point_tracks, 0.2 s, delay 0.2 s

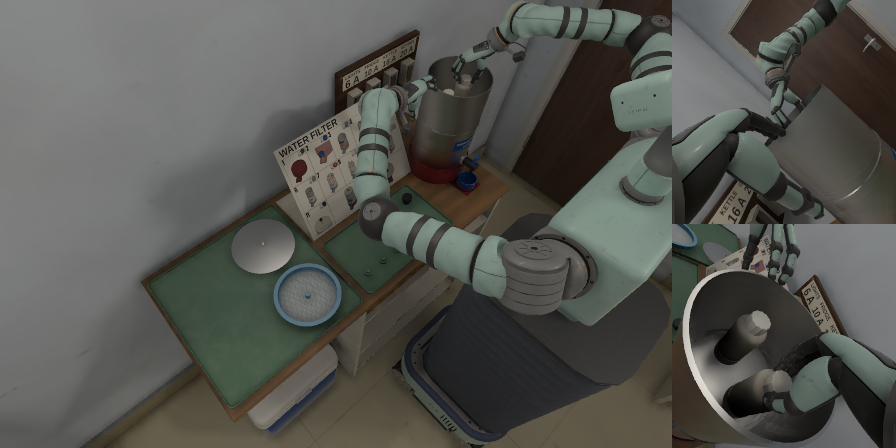R 369 -409 1179, 1 55 83, -99 -10 8, 23, tips 12 21 104, 18 56 105, 3 58 105. L 234 -325 1108, 42 11 90, -58 80 17, 81, tips 13 10 103, 17 -83 106, 3 -90 105. Base. Camera 1870, 0 -55 -83
0: (476.9, 39.6, 1.079)
1: (473.0, 79.1, 1.177)
2: (457.5, 78.0, 1.181)
3: (0.012, 0.021, 0.104)
4: (0.018, 0.056, 0.105)
5: (0.003, 0.058, 0.105)
10: (411.6, 82.2, 0.999)
11: (411.3, 116.7, 1.116)
12: (434.7, 84.8, 1.099)
13: (0.013, 0.010, 0.103)
14: (0.017, -0.083, 0.106)
15: (0.003, -0.090, 0.105)
base: (0.000, 0.000, 0.000)

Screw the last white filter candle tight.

0: (476.1, 39.5, 1.081)
1: (468.3, 81.0, 1.174)
2: (460.4, 76.2, 1.186)
3: (0.014, 0.033, 0.101)
4: (0.018, 0.052, 0.103)
5: (0.003, 0.054, 0.104)
10: (411.7, 82.7, 1.003)
11: (412.2, 115.8, 1.118)
12: (433.0, 87.7, 1.104)
13: (0.013, 0.011, 0.103)
14: (0.017, -0.074, 0.107)
